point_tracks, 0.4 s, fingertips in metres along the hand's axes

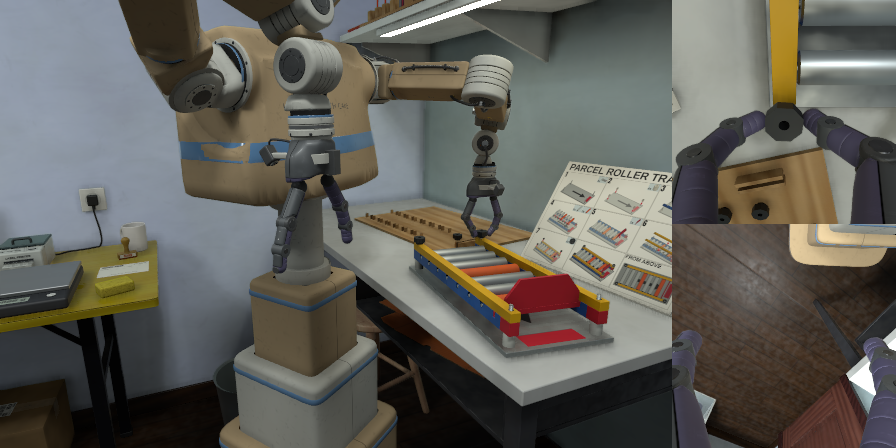R -27 32 629, 3 97 25, 59 -22 78, 126, tips 0 -74 146, 0 74 147. L 392 19 1226, 4 97 23, -97 9 -22, 28, tips 0 23 146, 0 -22 147. Base. Camera 428, -3 -97 -24
0: (311.7, 158.5, 0.600)
1: (279.4, 260.8, 0.572)
2: (345.7, 233.4, 0.686)
3 thumb: (0.000, -0.074, 0.146)
4 index: (0.000, 0.074, 0.147)
10: (482.6, 185.9, 1.198)
11: (472.9, 231.0, 1.220)
12: (488.9, 229.3, 1.231)
13 thumb: (0.000, 0.023, 0.146)
14 index: (0.000, -0.022, 0.147)
base: (0.000, 0.000, 0.000)

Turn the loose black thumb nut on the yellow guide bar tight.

0: (311.6, 158.5, 0.600)
1: (279.3, 260.8, 0.572)
2: (345.6, 233.5, 0.686)
10: (482.7, 185.4, 1.197)
11: (478.7, 232.2, 1.202)
12: (483.4, 227.1, 1.249)
13 thumb: (0.000, 0.027, 0.146)
14 index: (0.000, -0.027, 0.147)
